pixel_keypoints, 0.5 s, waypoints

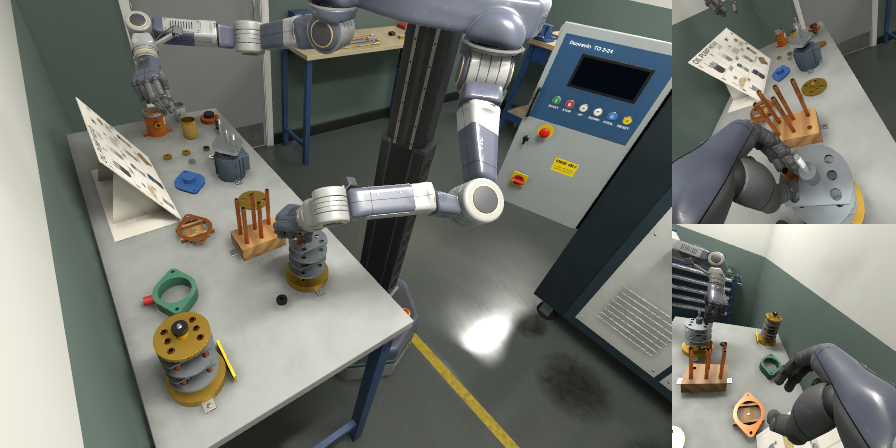R -461 -321 1011, 29 84 45, 9 45 -89, 30, tips 15 24 124, 24 70 125, 6 69 125, -10 40 66, -21 39 60. L -90 29 906, 1 60 80, 80 48 -37, 16, tips 15 -32 124, 24 -63 126, 7 -63 125, -10 -41 61, -22 -40 55. Base. Camera 1613, 8 -75 -66

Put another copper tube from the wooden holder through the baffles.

R322274485346338487342344495t500501500i500496500m501497500r500500500l500500500 L464455452475511456461499458t500500500i500500500m500499500r500500505l501501504
